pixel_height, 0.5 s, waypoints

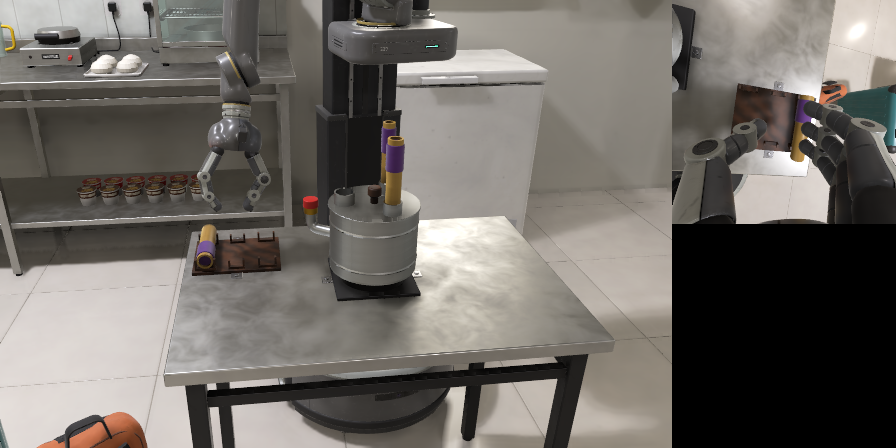R -221 523 1203, -6 93 -36, -96 -15 -23, 46, tips 0 -36 175, 30 34 178, 0 34 178, -30 34 178. Camera 663, 0 43 90, 100 0 0

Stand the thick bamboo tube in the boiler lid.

R211226082512516517499t500500500i500500500m500499500r500500500
